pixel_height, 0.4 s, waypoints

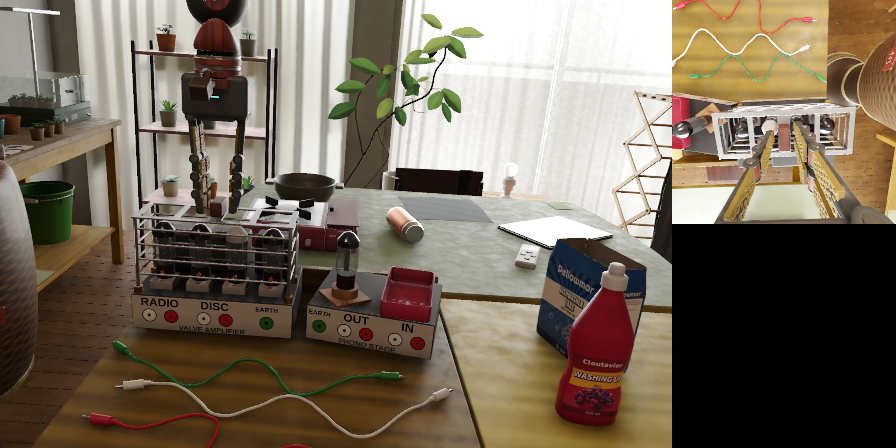R -160 236 821, 0 100 0, -100 0 4, 32. Base. Camera 445, 2 31 95, 100 -6 0

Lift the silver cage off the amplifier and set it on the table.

R218197209500501501468 B500500500
